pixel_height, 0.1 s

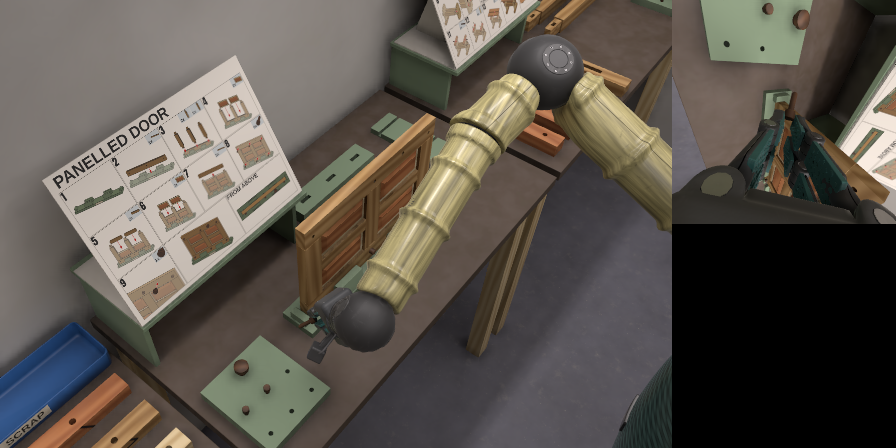R -16 1011 684, -26 77 58, -53 -62 58, 12. Camera 1187, 0 75 66, 100 0 0

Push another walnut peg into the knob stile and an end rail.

R333299195479533525488
